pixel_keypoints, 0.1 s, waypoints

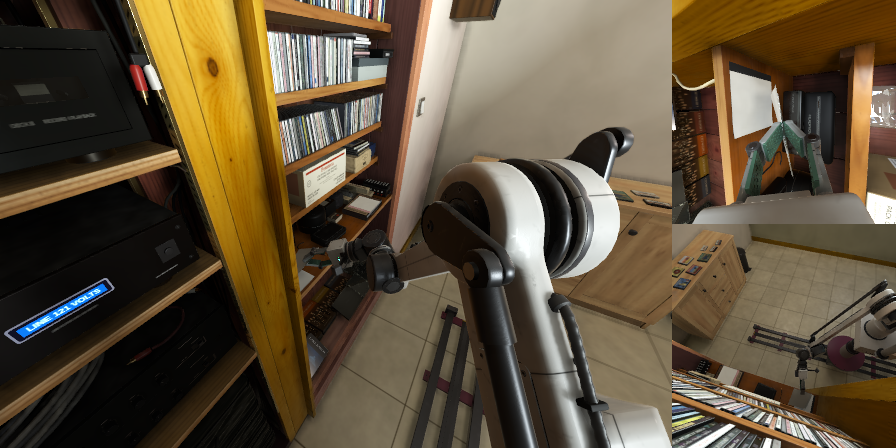R -96 121 809, -87 22 43, -42 -80 -43, 2. Base. Camera 1464, 0 -82 -57

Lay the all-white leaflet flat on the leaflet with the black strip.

R488561488463578498461575505 B500500500
